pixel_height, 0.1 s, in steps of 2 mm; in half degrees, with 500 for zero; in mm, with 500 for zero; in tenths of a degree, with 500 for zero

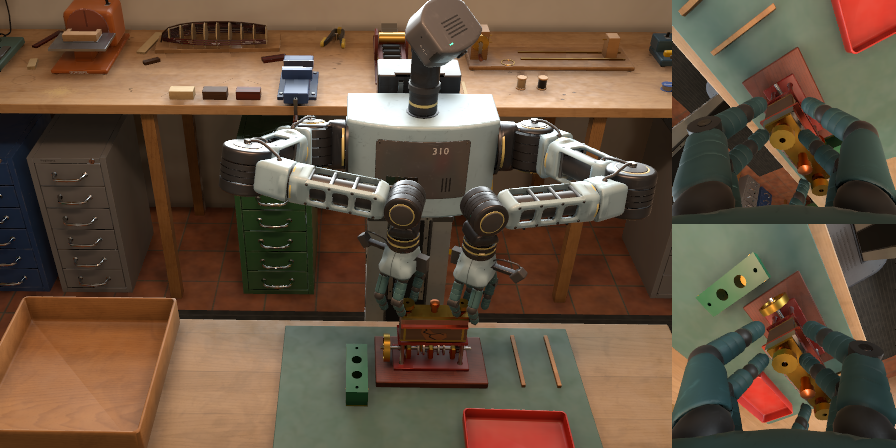R 119 988 1119, 0 100 0, 53 0 85, 34, tips 19 -25 131, 19 25 131, -19 24 131, -19 -24 131. L 254 988 1098, 0 100 0, -53 0 -85, 31, tips 19 24 131, 19 -23 131, -19 -23 131, -19 23 131. Base. Camera 2026, 0 59 81, 100 0 0

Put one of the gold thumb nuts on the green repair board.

R403296519500572500480t500512500i500489500m500488500r500512500 L466308519500572500478t500488500i500512500m500512500r500488500 B500500500
